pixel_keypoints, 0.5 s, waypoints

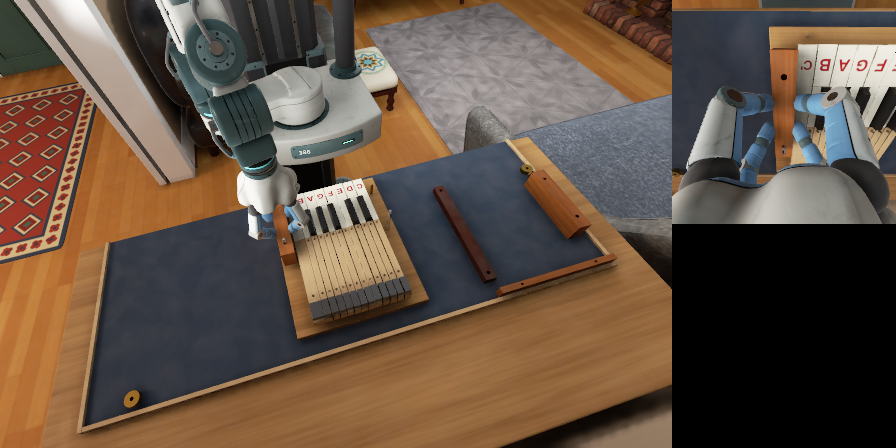R -115 -6 659, 6 55 83, 87 38 -31, 38, tips 0 -29 156, 29 0 157, 0 29 157, -29 0 157. Base. Camera 621, -6 -56 -83

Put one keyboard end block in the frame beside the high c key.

R431442515437493509453504516t500517493i471500485m501472486r527500486
